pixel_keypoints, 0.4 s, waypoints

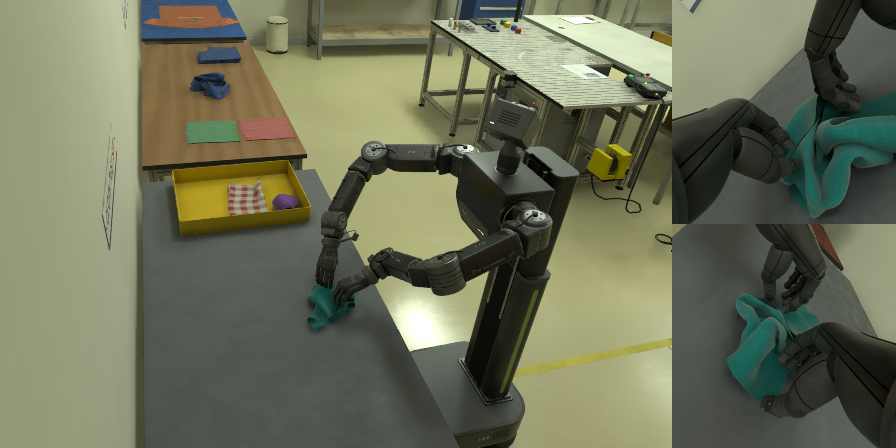R -20 191 1867, -7 83 55, -15 54 -83, 39, tips 13 13 105, 18 65 105, 4 65 105, -11 66 102, -24 68 92. L 15 245 1780, -35 83 43, 87 12 47, 8, tips 13 -29 104, 17 -49 105, 4 -50 105, -11 -49 102, -23 -50 92. Base. Camera 1236, 6 -83 -56

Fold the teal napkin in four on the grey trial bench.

R496543503495579500492592505t500500500i500500500m500500500r500500500l500499500 L516568499504613498500612500t500496500i500506500m500506500r500509500l500509500 B500501500
